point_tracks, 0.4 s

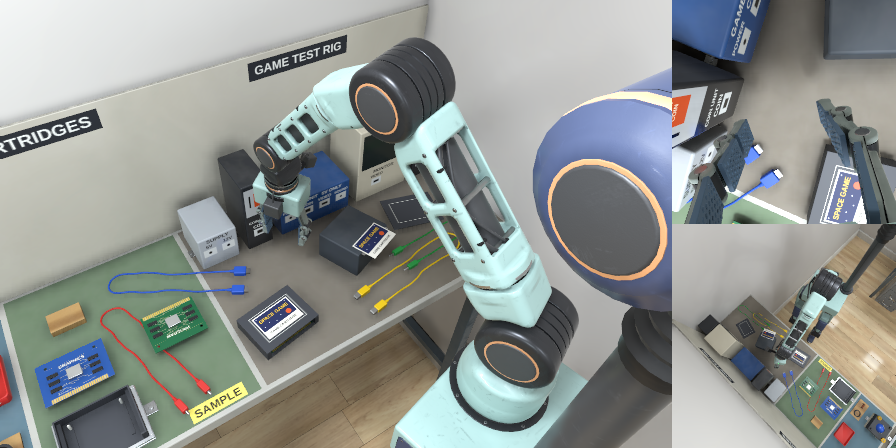R -110 14 1134, -5 52 85, 93 34 -15, 70. Base. Camera 965, 3 -68 -73
0: (281.9, 198.4, 1.032)
1: (265.0, 222.3, 1.141)
2: (303.1, 236.5, 1.127)
base: (0.000, 0.000, 0.000)

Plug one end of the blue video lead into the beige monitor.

0: (239.6, 206.5, 1.012)
1: (245.4, 223.8, 1.131)
2: (262.4, 244.6, 1.104)
